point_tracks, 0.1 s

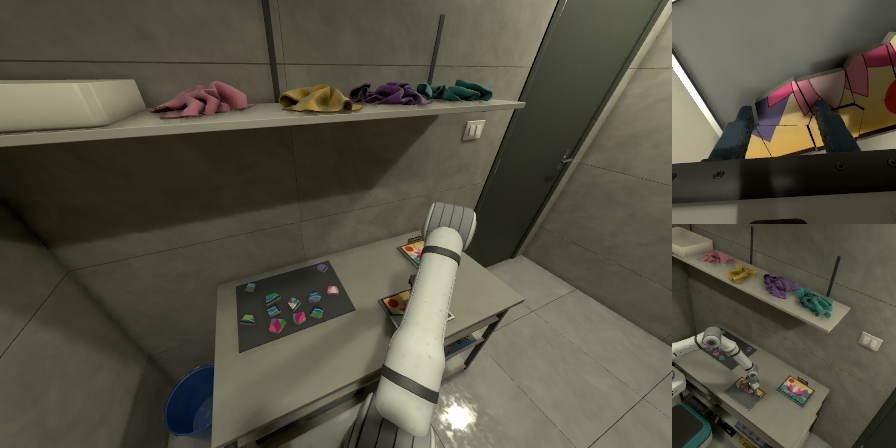R 356 310 954, 1 83 56, -99 8 -10, 58. Base. Camera 824, 0 -83 -56
0: (424.8, 276.3, 0.887)
1: (427.4, 294.9, 0.958)
2: (409.8, 296.9, 0.950)
base: (0.000, 0.000, 0.000)

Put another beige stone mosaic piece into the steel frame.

0: (425.0, 275.8, 0.886)
1: (427.6, 294.4, 0.957)
2: (409.9, 296.4, 0.949)
